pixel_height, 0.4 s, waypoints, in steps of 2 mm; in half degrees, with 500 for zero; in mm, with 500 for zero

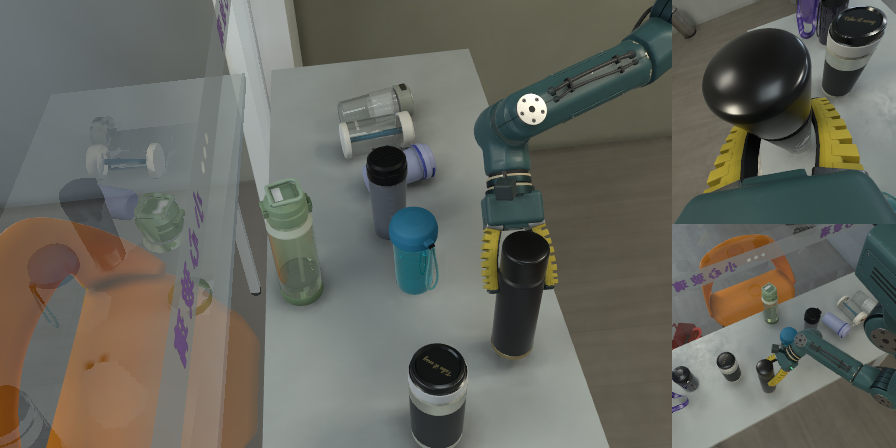R 189 784 628, 2 62 -78, -100 0 -2, 60. Camera 1705, -7 71 70, 100 9 0

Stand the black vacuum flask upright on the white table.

R528300446499501500481
